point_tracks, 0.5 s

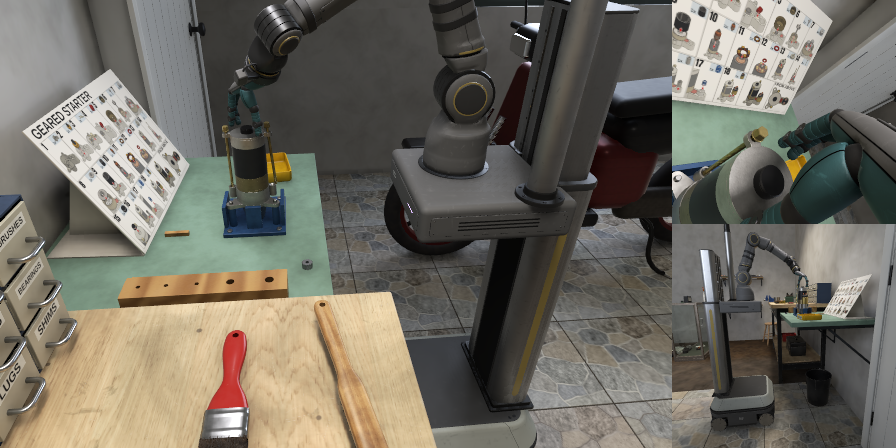R -178 -196 943, 0 85 53, -69 -38 61, 68, tips 13 -1 105, 20 82 107, 5 78 105. Base. Camera 1379, 0 -85 -53
0: (238.6, 61.9, 0.879)
1: (258.3, 129.9, 0.916)
2: (232.6, 118.6, 0.970)
3: (0.013, -0.001, 0.105)
4: (0.020, 0.082, 0.107)
5: (0.005, 0.078, 0.105)
base: (0.000, 0.000, 0.000)

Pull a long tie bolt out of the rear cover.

0: (232.1, 49.5, 0.867)
1: (248.5, 117.0, 0.913)
2: (231.0, 109.9, 0.949)
3: (0.013, 0.020, 0.104)
4: (0.020, 0.087, 0.105)
5: (0.005, 0.055, 0.105)
